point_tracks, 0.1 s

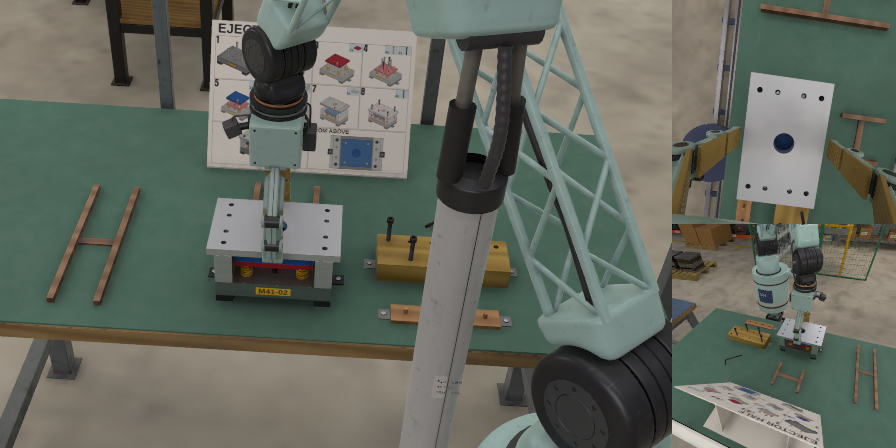R -102 3 1506, -5 77 63, 3 -63 78, 156. Base. Camera 1069, 5 -78 -63
0: (276.7, 168.3, 1.431)
1: (271.4, 258.7, 1.438)
2: (280.1, 194.0, 1.575)
base: (0.000, 0.000, 0.000)

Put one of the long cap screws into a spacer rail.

0: (276.8, 160.2, 1.421)
1: (271.4, 251.3, 1.428)
2: (280.2, 186.9, 1.565)
